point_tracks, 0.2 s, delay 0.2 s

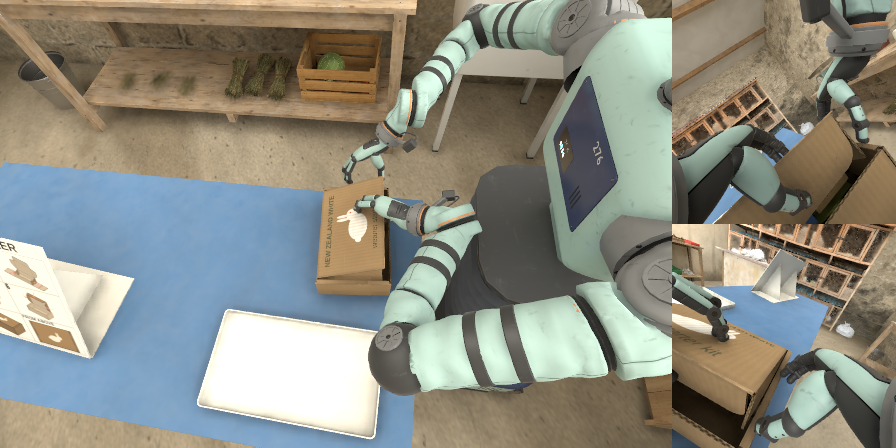R 71 -101 888, 4 82 58, -99 -4 13, 58, tips 14 5 104, 18 75 105, 3 76 105. L 80 -26 814, -36 15 92, 86 44 26, 46, tips 13 -8 104, 18 -67 105, 3 -67 105. Base. Camera 1616, -7 -48 -87
0: (364.2, 134.3, 0.819)
1: (380.1, 181.8, 0.883)
2: (348.2, 181.1, 0.893)
3: (0.014, 0.005, 0.104)
4: (0.018, 0.075, 0.105)
5: (0.003, 0.076, 0.105)
10: (398.8, 200.4, 0.703)
11: (383.3, 217.9, 0.823)
12: (358.4, 204.7, 0.806)
13: (0.013, -0.008, 0.104)
14: (0.018, -0.067, 0.105)
15: (0.003, -0.067, 0.105)
base: (0.000, 0.000, 0.000)

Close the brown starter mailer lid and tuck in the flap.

0: (364.0, 135.1, 0.820)
1: (380.1, 182.5, 0.884)
2: (347.5, 181.7, 0.894)
3: (0.013, 0.004, 0.104)
5: (0.003, 0.075, 0.105)
10: (399.2, 201.8, 0.706)
11: (380.2, 217.3, 0.823)
12: (361.1, 207.0, 0.809)
13: (0.011, -0.011, 0.104)
14: (0.018, -0.065, 0.105)
15: (0.003, -0.065, 0.105)
